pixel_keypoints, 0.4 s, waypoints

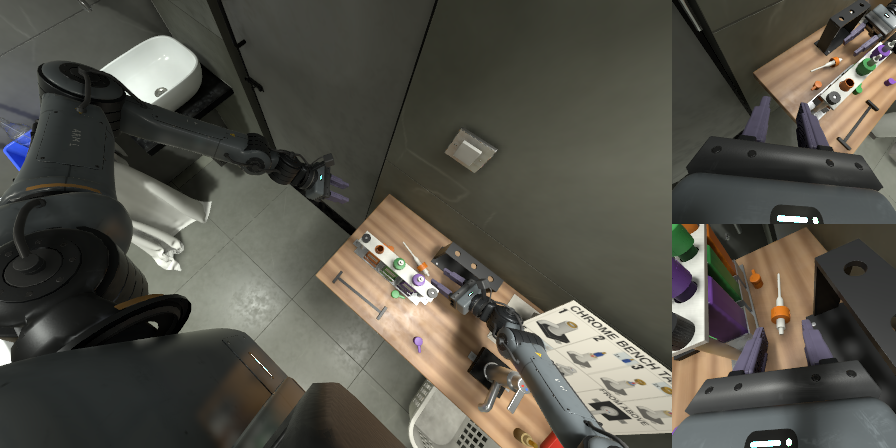R 350 180 843, -52 -42 75, 80 -54 25, 49. L 22 -95 772, 74 23 63, -2 95 -32, 38. Base. Camera 1815, 0 -32 -95

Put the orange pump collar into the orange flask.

R615595564579572557593556556 B500500500
